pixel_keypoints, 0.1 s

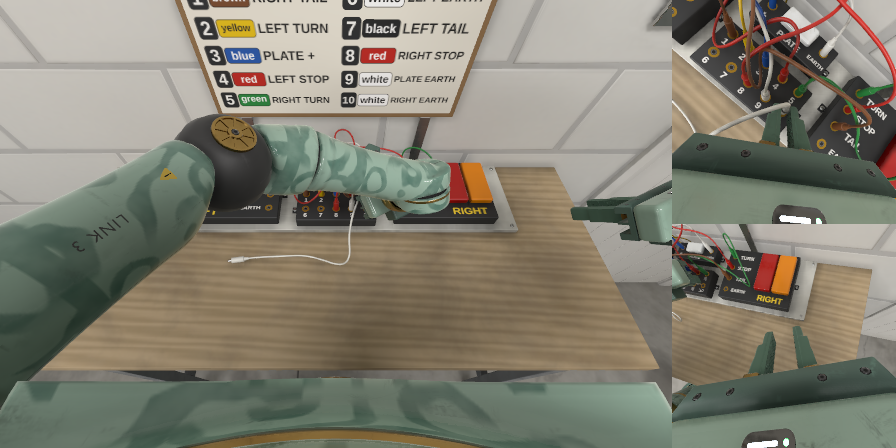R 404 -23 483, -24 -4 97, 91 -35 21, 26. L 74 -50 657, -27 4 96, 87 -42 26, 10. Base. Head 0 57. Camera 605, 0 -54 -84

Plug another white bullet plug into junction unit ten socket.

R852476500 L557456509536463505528470509 B500500500
